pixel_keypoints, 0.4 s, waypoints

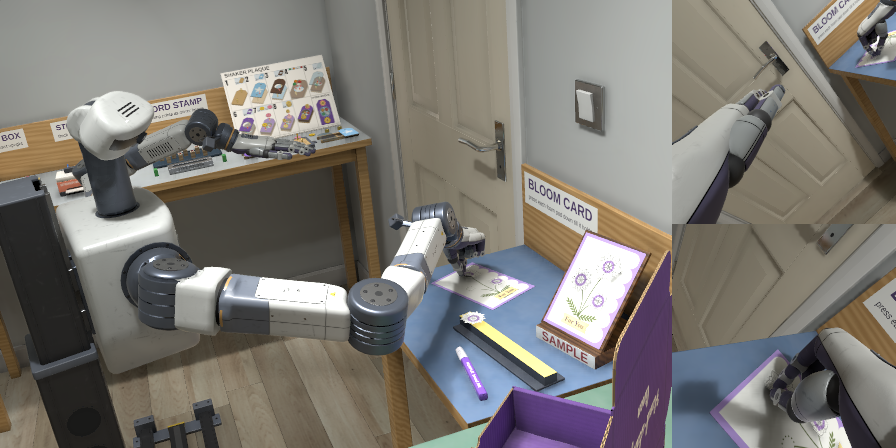R 277 98 1600, 23 83 51, 51 -55 66, 0, tips 15 41 124, 17 51 125, 6 45 63, -10 43 56, -22 42 51. L -143 -116 1810, 46 82 35, -89 44 15, 29, tips 55 -104 74, 27 -143 97, 4 -153 102, -17 -145 97, -40 -123 85. Base. Camera 757, -13 -92 -38

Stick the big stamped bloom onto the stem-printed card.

R618500508621577500627568504t504512495i502489495m500499500r500500500l501500500 L418367500t500500500i500500501m500500500r499500500l500500500 B500500500
